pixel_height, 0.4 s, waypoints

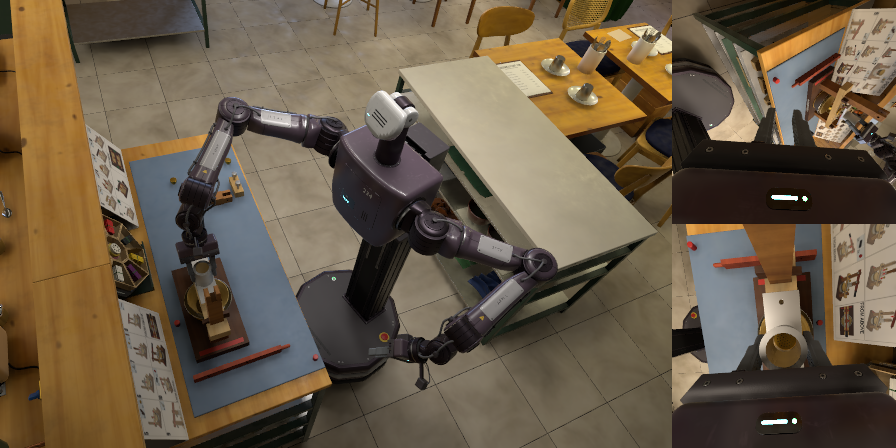R -231 1250 733, 14 94 -31, -91 0 -40, 52. L 287 1280 529, -69 69 19, -72 -68 -13, 23. Base. Camera 1490, 11 79 61, 99 -13 0

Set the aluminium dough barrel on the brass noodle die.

R203274234500500500490 L375352210 B500500500
